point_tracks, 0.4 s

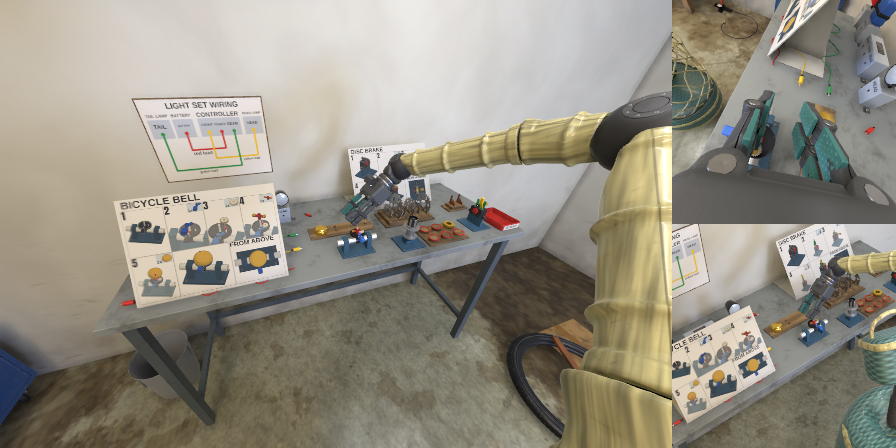R 52 -31 778, -71 69 16, -33 -53 78, 36. Camera 543, 0 -84 -55
0: (375.3, 189.6, 0.758)
1: (353.1, 218.3, 0.756)
2: (346.8, 210.3, 0.800)

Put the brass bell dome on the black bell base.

0: (353.6, 183.0, 0.776)
1: (339.7, 215.6, 0.792)
2: (333.4, 208.0, 0.834)
